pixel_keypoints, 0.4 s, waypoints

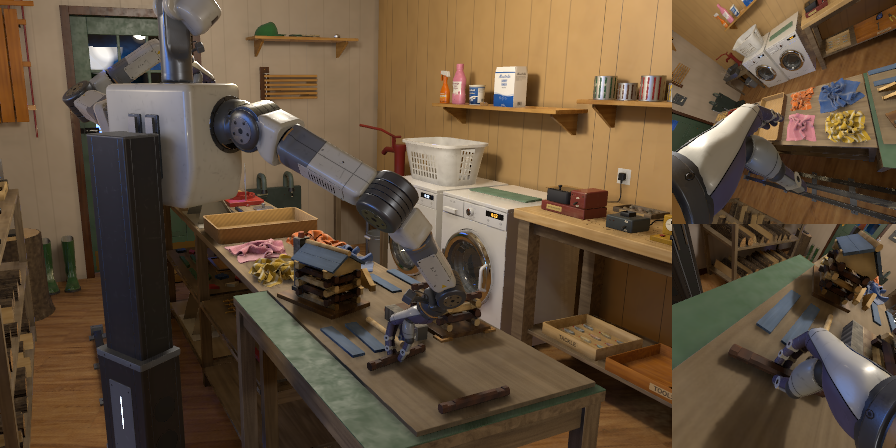R 150 319 1493, -19 98 10, -58 -19 79, 14, tips 15 32 124, 24 60 126, 6 60 125, -10 40 64, -21 39 58. L -428 -392 1976, 0 97 23, -58 19 -79, 96, tips 15 12 123, 21 -106 124, 4 -106 125, -13 -107 122, -28 -104 102. Base. Camera 685, 0 -97 -23

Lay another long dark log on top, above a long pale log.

R570593493563665497557661490t501514495i499492497m500492497r500500496l501500497 L366262500 B500500500
